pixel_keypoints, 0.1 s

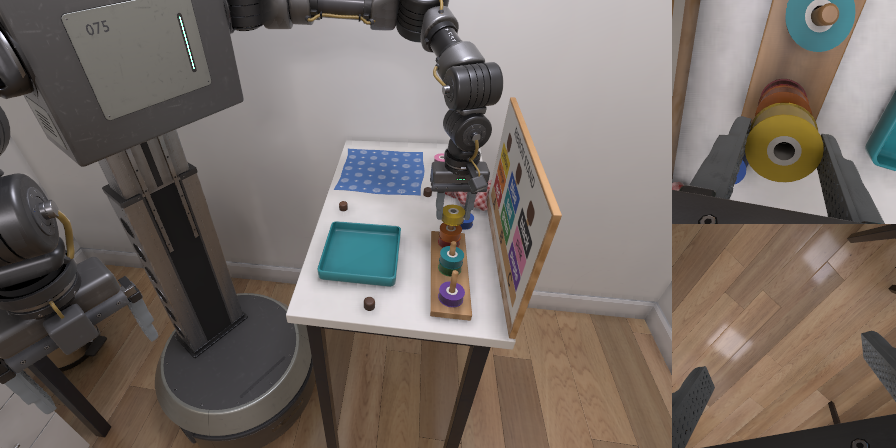R -274 161 465, 6 77 63, 68 -49 54, 110. L 262 -24 895, 6 78 63, -99 -2 11, 49. Base. Camera 1451, -6 -77 -63

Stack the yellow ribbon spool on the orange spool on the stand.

R212603500205767500316652500 L621416504601485504629486505 B500500500
